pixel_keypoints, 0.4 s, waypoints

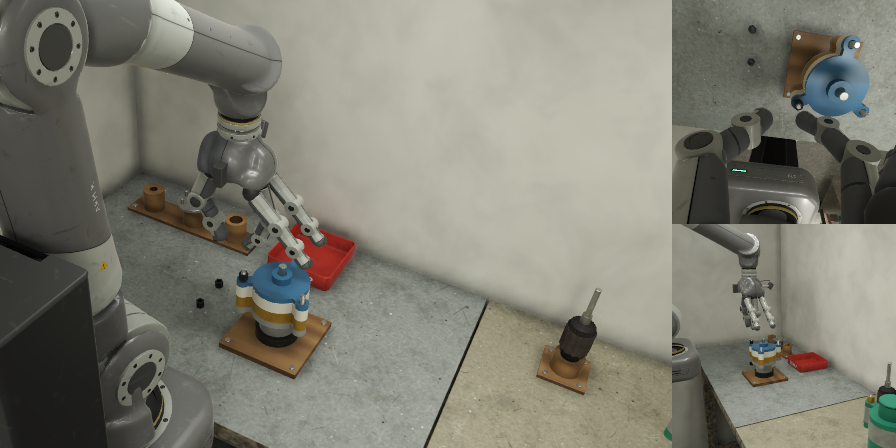R -154 14 1073, -12 81 58, 94 28 -20, 24, tips 0 -24 176, 30 125 157, 0 23 178, -30 125 157. Camera 853, 11 -81 -58

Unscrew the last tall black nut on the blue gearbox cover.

R409416490401503503411531477t500500500i500501499m500501500r500500500
